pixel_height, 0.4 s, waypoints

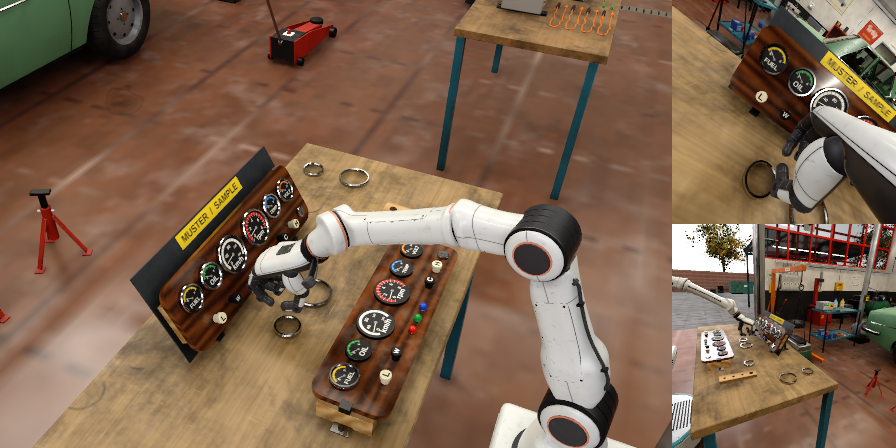R -98 1073 1036, 1 100 0, -92 0 39, 5, tips 25 48 155, 25 85 157, 9 62 106, -14 57 94, -30 55 85. Base. Camera 1114, 2 62 78, 100 -3 0

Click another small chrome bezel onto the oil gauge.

R276323000500500500501t500499500i500500500m500500500r500500499l501500500 B500500500
